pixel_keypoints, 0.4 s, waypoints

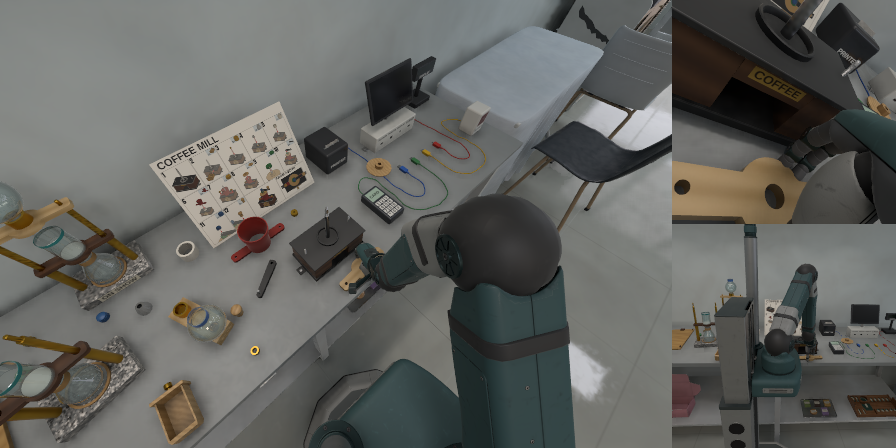R 83 133 834, 0 54 84, -22 -82 53, 60, tips 15 11 125, 21 87 126, 4 85 125. Base. Head 50 57. Camera 788, 0 -54 -84

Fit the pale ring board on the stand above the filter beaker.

R531520443530566454524536446t502529494i499478497m500489498 B500500500
